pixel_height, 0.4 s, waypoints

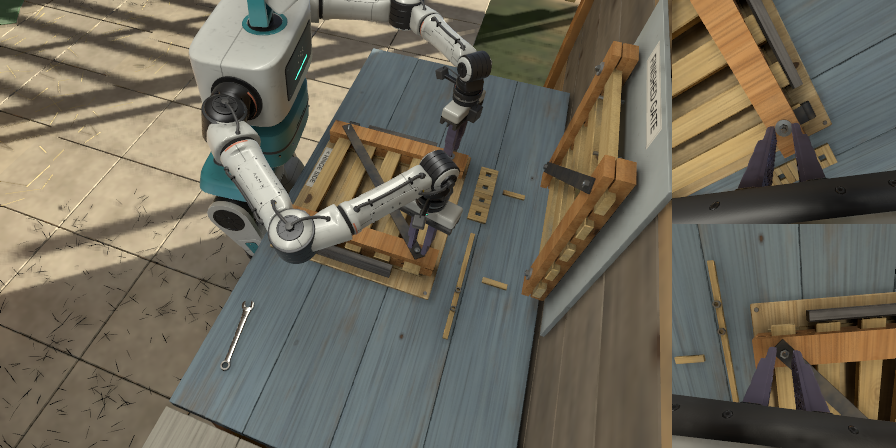R 197 924 605, 0 100 0, -83 0 56, 23. L 319 922 924, 0 100 0, 66 0 75, 23. Base. Camera 1023, 0 81 58, 100 0 0

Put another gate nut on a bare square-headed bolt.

R432248112500450500500 L446130120500454501500 B500500500
